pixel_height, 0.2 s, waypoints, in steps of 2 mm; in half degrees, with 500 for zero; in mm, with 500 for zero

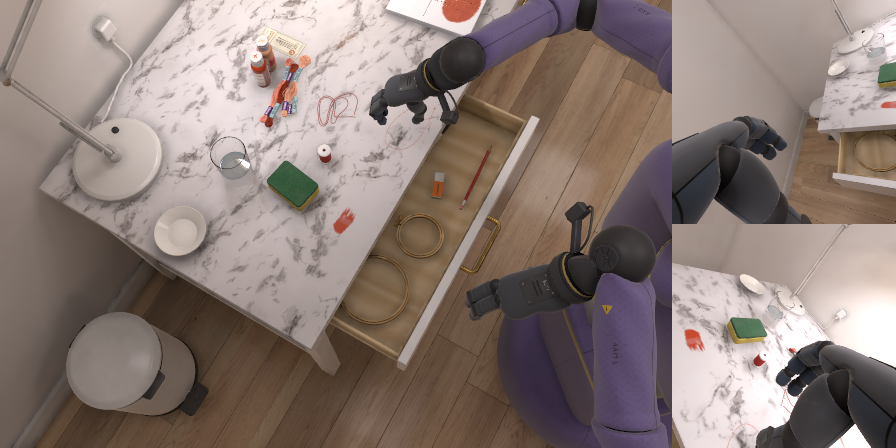R 45 1065 595, 2 100 0, -99 2 17, 46, tips 17 10 105, 26 72 107, 7 72 107. L 182 900 205, 0 100 0, 97 0 25, 83, tips 17 11 104, 26 -92 107, 7 -92 107. Camera 1976, -7 94 34, 100 7 0

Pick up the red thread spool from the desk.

R375123447500511501502t500498500i500500499m500500499 L507298538500500500500
